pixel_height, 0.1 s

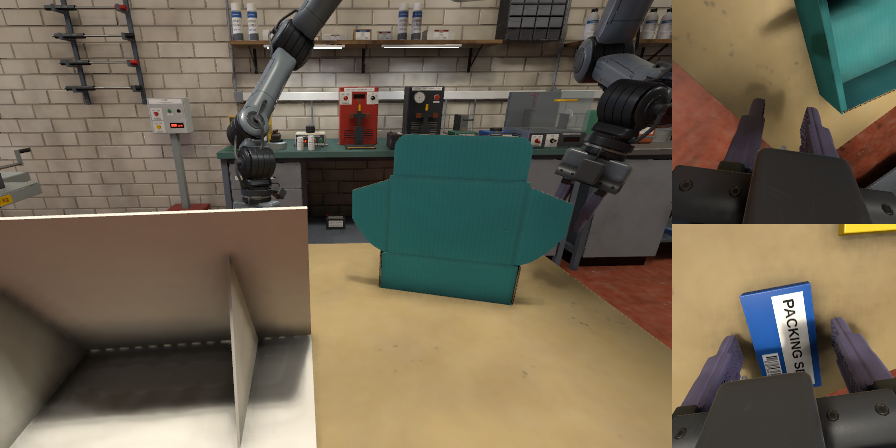R -184 347 728, -4 99 -13, -96 -1 27, 84. L 419 222 596, -24 97 7, -67 -22 71, 36. Base. Camera 364, 0 36 93, 100 1 0

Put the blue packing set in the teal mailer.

R257252016500500500460 L564219142 B500500500
